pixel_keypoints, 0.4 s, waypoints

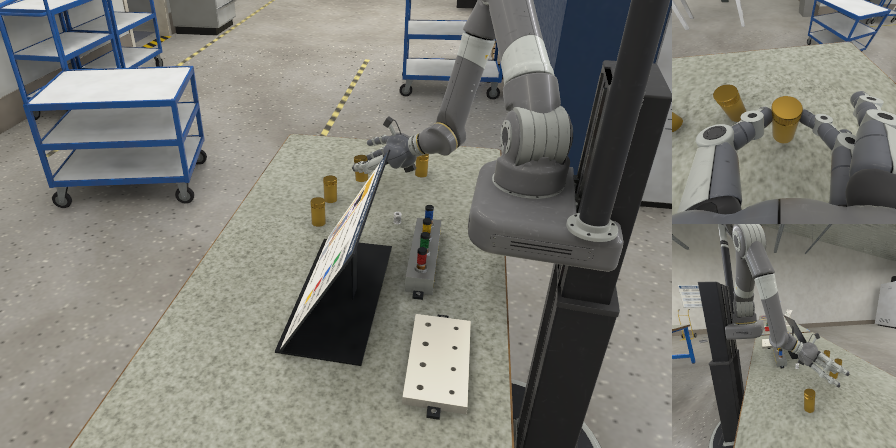R 81 -179 1712, -77 20 61, 47 -48 74, 33, tips 0 -26 175, 30 95 176, 0 30 178, -30 94 177. Base. Camera 854, -2 -84 -54

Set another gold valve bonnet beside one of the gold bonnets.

R561396503523415506529408500t500514495i500500500m500479493r500500500 B500500500
